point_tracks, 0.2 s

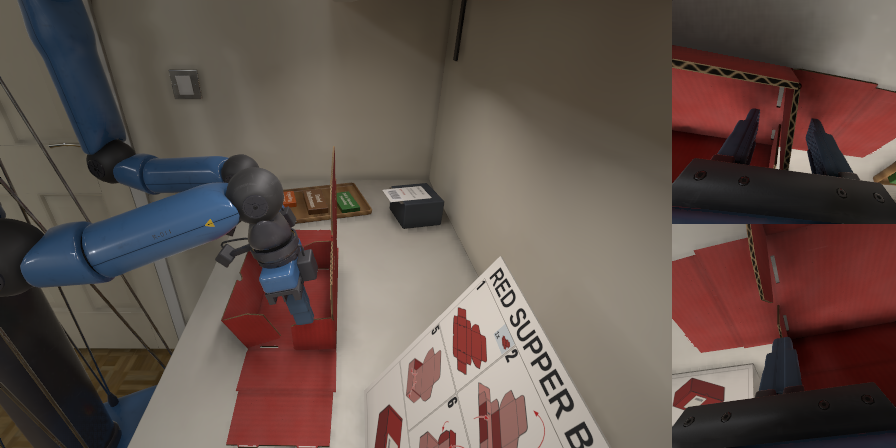R -53 149 600, 25 84 49, 2 -51 86, 0. L -93 74 833, 43 78 45, 2 -51 86, 56. Base. Camera 518, -1 -86 -51
0: (279.1, 256.0, 0.541)
1: (302.0, 318.8, 0.591)
2: (303.2, 309.9, 0.608)
10: (266.7, 213.7, 0.779)
11: (295.7, 246.4, 0.866)
12: (291.7, 266.1, 0.800)
base: (0.000, 0.000, 0.000)

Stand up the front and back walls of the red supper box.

0: (280.6, 260.0, 0.544)
1: (302.4, 322.3, 0.594)
2: (303.6, 313.4, 0.612)
10: (275.5, 218.6, 0.785)
11: (303.5, 250.4, 0.872)
12: (300.2, 270.4, 0.806)
